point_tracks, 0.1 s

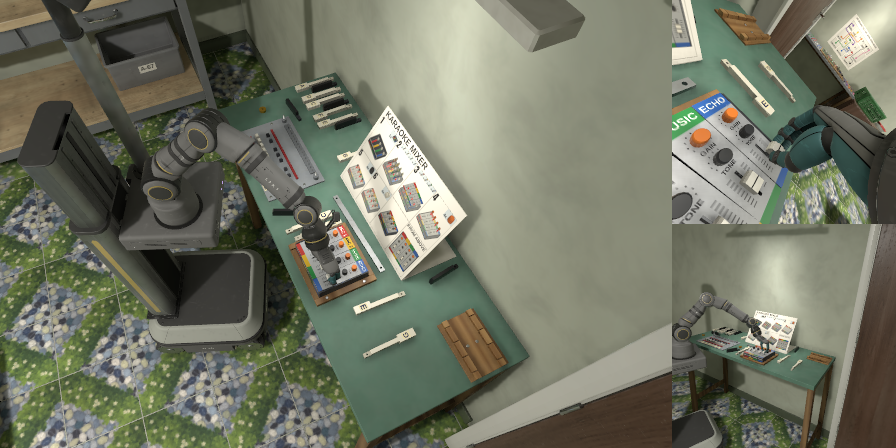R -15 141 1279, -1 51 86, 44 77 -46, 8, tips 12 29 104, 19 50 105, 5 50 105. Base. Camera 1247, 1 -51 -86
0: (329.6, 254.1, 1.176)
1: (327.6, 269.5, 1.286)
2: (332.0, 277.9, 1.273)
3: (0.012, 0.029, 0.104)
4: (0.019, 0.050, 0.105)
5: (0.005, 0.050, 0.105)
base: (0.000, 0.000, 0.000)

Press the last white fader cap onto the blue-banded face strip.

0: (329.6, 255.7, 1.186)
1: (328.5, 272.3, 1.293)
2: (331.8, 278.1, 1.284)
3: (0.014, 0.050, 0.095)
4: (0.018, 0.040, 0.101)
5: (0.005, 0.040, 0.100)
